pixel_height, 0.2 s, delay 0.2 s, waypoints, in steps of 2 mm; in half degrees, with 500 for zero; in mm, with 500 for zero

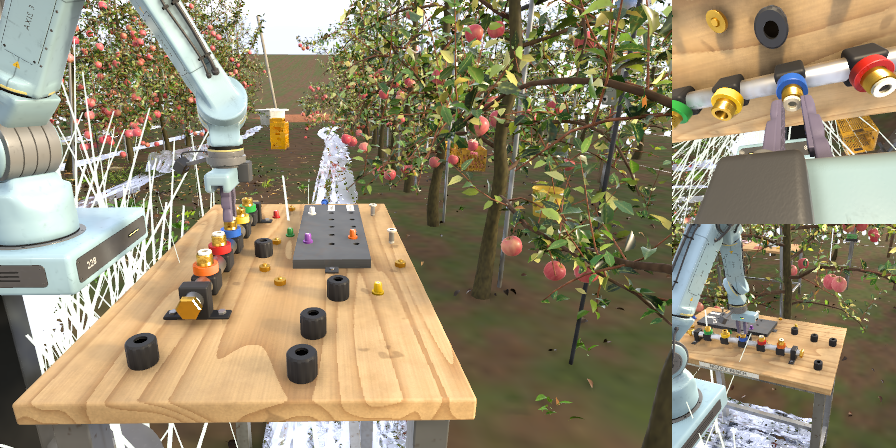R -199 217 769, 0 100 0, 0 0 -100, 17. Camera 1155, 0 30 95, 100 0 0

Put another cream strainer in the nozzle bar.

R230211469500499500510
